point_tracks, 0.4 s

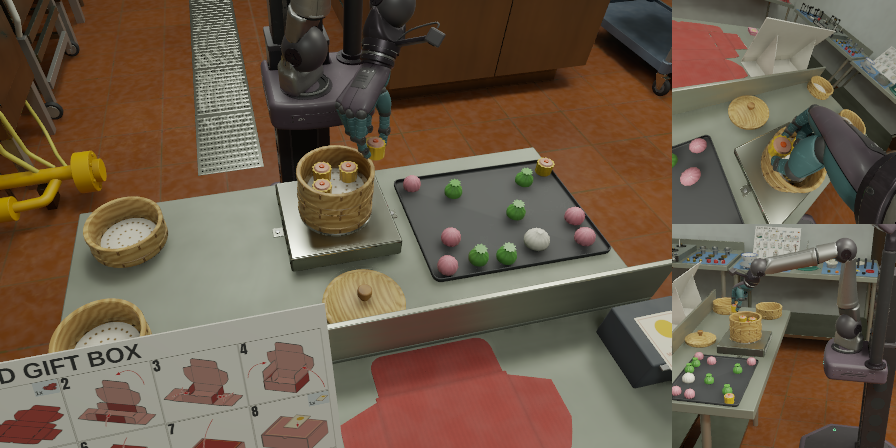R 67 -138 905, 18 78 59, -67 54 -51, 17, tips 15 24 124, 15 67 125, 7 43 68, -9 41 61, -21 40 54. Base. Camera 775, 0 -69 -72
0: (362.7, 80.9, 0.834)
1: (379.5, 140.5, 0.914)
2: (366.5, 150.1, 0.895)
3: (0.015, 0.024, 0.124)
4: (0.015, 0.067, 0.125)
5: (0.007, 0.043, 0.068)
6: (-0.009, 0.041, 0.061)
7: (-0.021, 0.040, 0.054)
base: (0.000, 0.000, 0.000)

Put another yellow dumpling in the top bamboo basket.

0: (337.7, 118.2, 0.877)
1: (352.2, 174.6, 0.953)
2: (343.8, 180.0, 0.943)
3: (0.016, 0.027, 0.123)
4: (0.015, 0.063, 0.124)
5: (0.007, 0.044, 0.068)
6: (-0.010, 0.041, 0.061)
